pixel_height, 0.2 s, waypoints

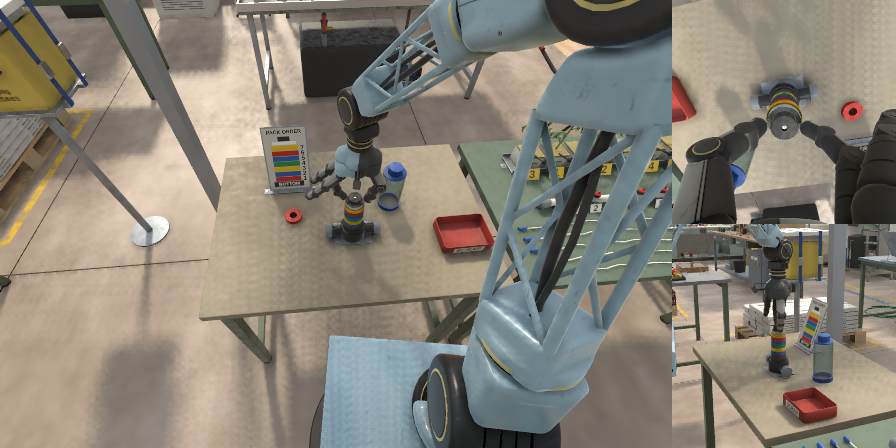R 54 633 547, 0 100 0, -99 0 14, 45, tips 0 -35 176, 30 123 159, 0 33 178, -30 123 159. Camera 828, 0 82 58, 100 0 0

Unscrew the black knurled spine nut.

R354194195500544499499t500499500i500502498m500500500r500502498
